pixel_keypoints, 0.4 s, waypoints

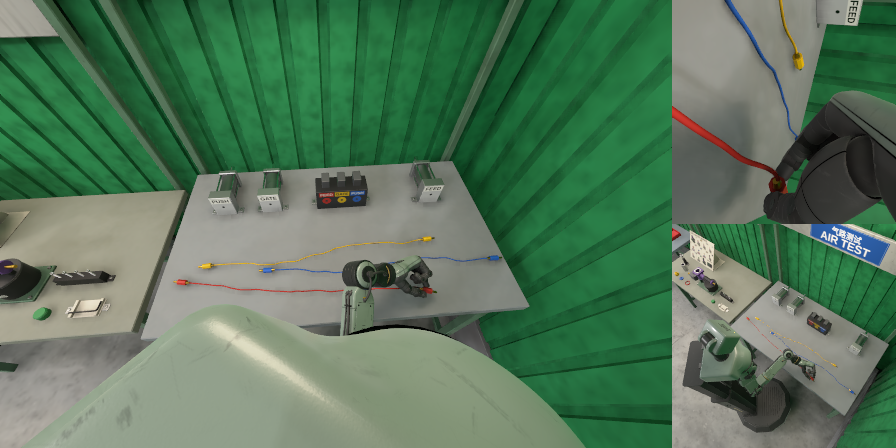R 271 200 765, 71 66 24, 47 -70 54, 4, tips 20 40 148, 21 74 149, 8 52 79, -14 49 71. Base. Head 43 54. Camera 790, 0 -58 -81

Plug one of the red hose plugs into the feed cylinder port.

R570517544594551550594546546t501511497i501489497m500502497r500502497 B500500500
